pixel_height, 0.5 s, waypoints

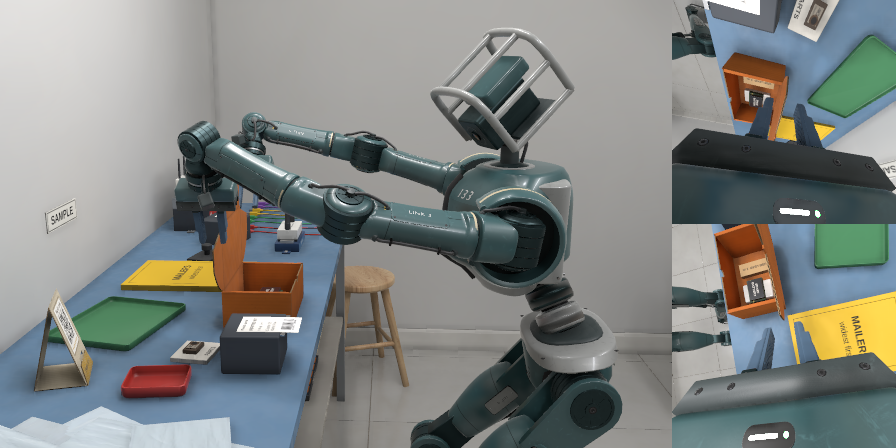R -221 381 1773, -5 83 -56, -100 -1 8, 29. L -244 367 1402, 2 94 35, -100 0 6, 30. Base. Camera 590, 0 24 97, 100 1 0

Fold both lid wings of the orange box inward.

R246220170500499500491 L215252182500500499490 B500500500
